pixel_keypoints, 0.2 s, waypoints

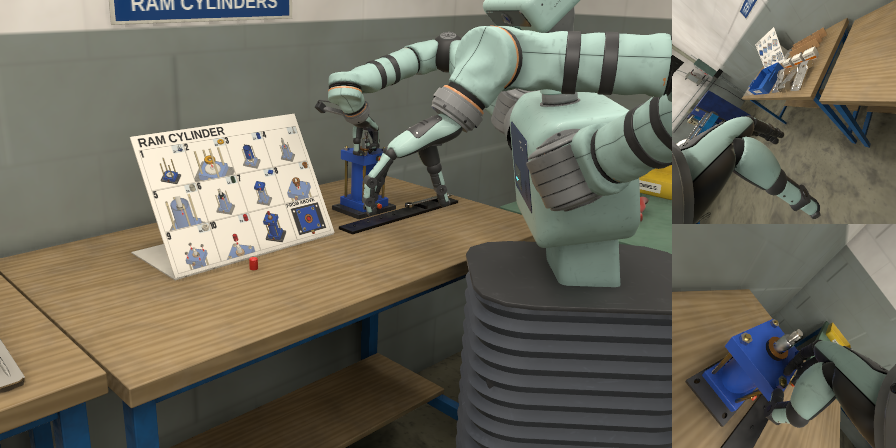R 74 -169 1761, -1 95 32, 67 -23 71, 13, tips 14 22 90, 14 58 92, 5 37 62. L 90 -28 895, -1 94 33, 96 -7 25, 81, tips 13 10 103, 18 -89 104, 3 -90 105. Base. Camera 576, 1 -94 -33

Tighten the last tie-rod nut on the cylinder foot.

R530325500524400498533395502t500500500i500499500m500500501 L573324501606461500531469501 B500500500
